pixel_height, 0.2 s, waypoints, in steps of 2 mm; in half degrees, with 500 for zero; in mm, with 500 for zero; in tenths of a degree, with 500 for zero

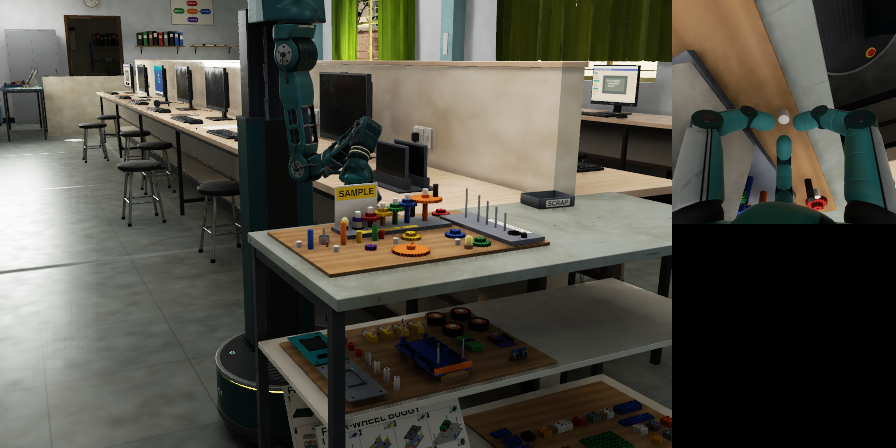R 57 434 1897, 0 100 0, 46 0 89, 23, tips 0 -20 136, 17 10 136, -17 10 136. Base. Camera 1241, 0 24 97, 100 0 0

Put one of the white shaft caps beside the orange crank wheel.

R356214402500500500501t500500501i501500500m500501500 B500500500
